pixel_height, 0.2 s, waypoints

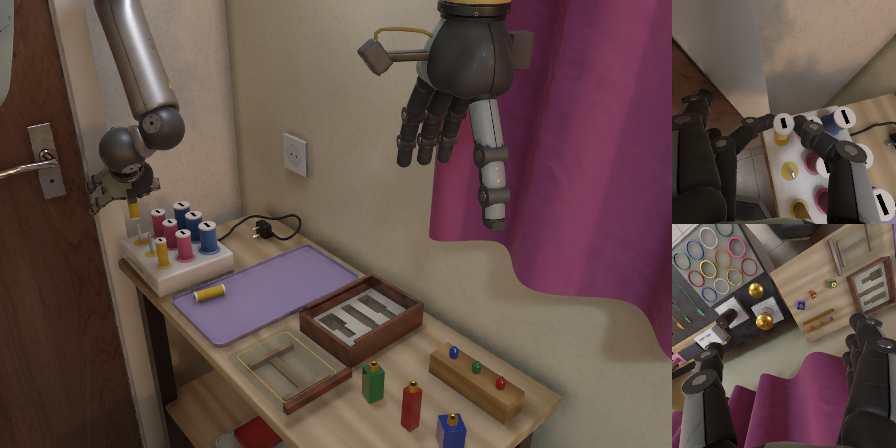R 114 221 512, 0 100 0, -27 0 96, 126, tips 0 -75 145, 23 74 147, 0 74 147, -23 74 147. L -419 511 1091, -26 67 69, 93 0 36, 15, tips 0 17 144, 23 -78 145, 0 -16 146, -23 -78 145. Base. Camera 673, 0 47 88, 100 0 0

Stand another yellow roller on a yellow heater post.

R454176452i500500500m500500500r500500500 L131195158501500500486t500481492i500500500m500530485r500500500 B500500500
